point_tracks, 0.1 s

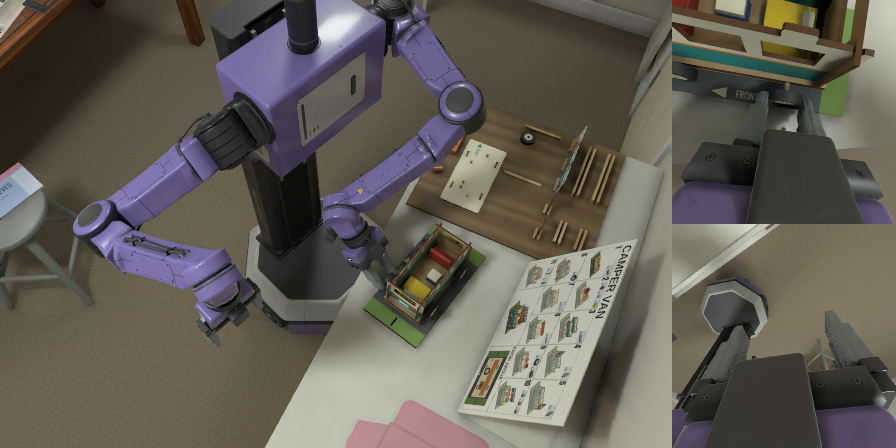R -193 185 1128, 3 49 87, -71 62 -33, 94. L 113 123 1381, 49 72 49, -64 68 -37, 38. Base. Camera 1298, -3 -49 -87
0: (222.3, 295.2, 1.024)
1: (256.9, 299.6, 1.147)
2: (211.2, 339.7, 1.109)
10: (359.3, 239.3, 1.322)
11: (375.8, 284.4, 1.370)
12: (390.7, 266.9, 1.391)
base: (0.000, 0.000, 0.000)

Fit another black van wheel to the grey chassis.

0: (222.5, 295.4, 1.024)
1: (257.1, 299.8, 1.147)
2: (211.4, 340.0, 1.109)
10: (362.1, 241.1, 1.320)
11: (379.8, 284.7, 1.370)
12: (392.1, 270.2, 1.387)
